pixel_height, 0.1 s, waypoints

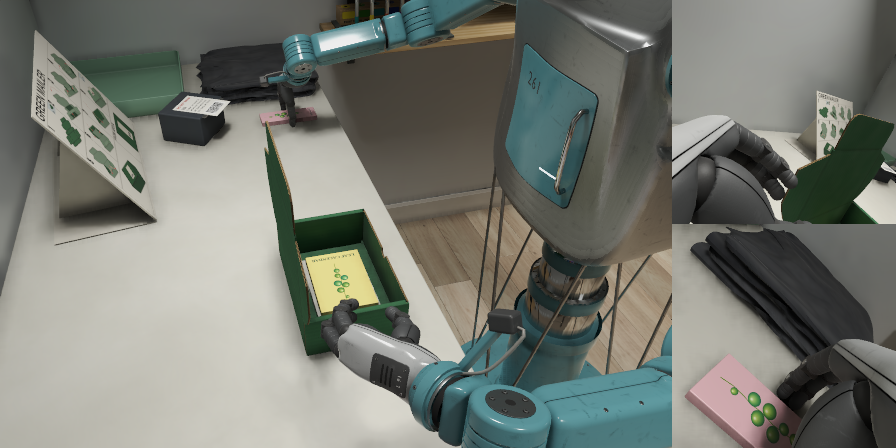R -127 706 1336, 0 100 1, -26 -1 97, 66, tips 15 6 124, 21 87 125, 4 87 125. L 35 500 465, 1 38 92, 100 8 -5, 31, tips 15 -24 124, 21 -69 125, 4 -70 125. Base. Camera 722, -1 62 78, 100 1 0

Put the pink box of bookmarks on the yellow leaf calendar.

R288113014500500500478t500510500i500488500m500488500 L371312221500501500501t500500500i500500500m500500500 B501500500
